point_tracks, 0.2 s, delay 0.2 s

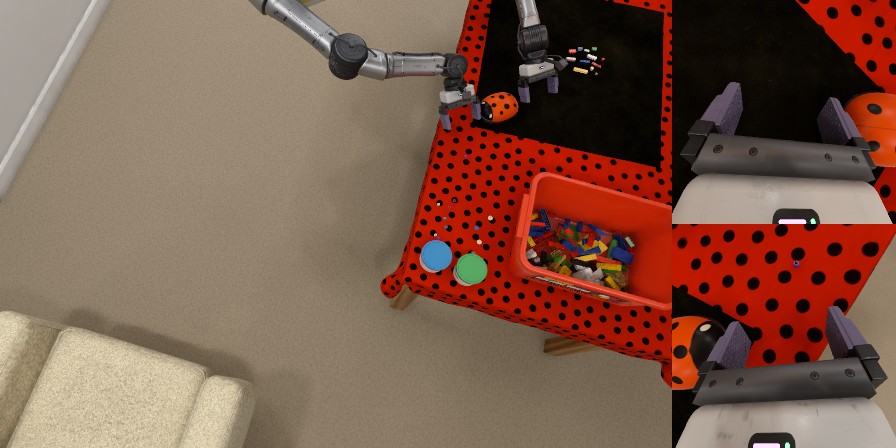R 400 -331 1603, 26 88 40, -93 34 -14, 94. L 664 -426 1645, 26 88 40, -93 34 -16, 94. Base. Camera 2187, 4 -32 -95
0: (454.2, 81.9, 1.555)
1: (476.5, 113.6, 1.610)
2: (444.4, 124.8, 1.595)
10: (534.4, 55.6, 1.598)
11: (522.8, 98.0, 1.636)
12: (553.0, 87.6, 1.654)
base: (0.000, 0.000, 0.000)

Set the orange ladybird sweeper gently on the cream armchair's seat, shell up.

0: (458.0, 83.8, 1.572)
1: (480.2, 115.2, 1.626)
2: (448.5, 126.3, 1.611)
10: (528.3, 61.3, 1.609)
11: (517.1, 103.3, 1.647)
12: (547.1, 92.9, 1.665)
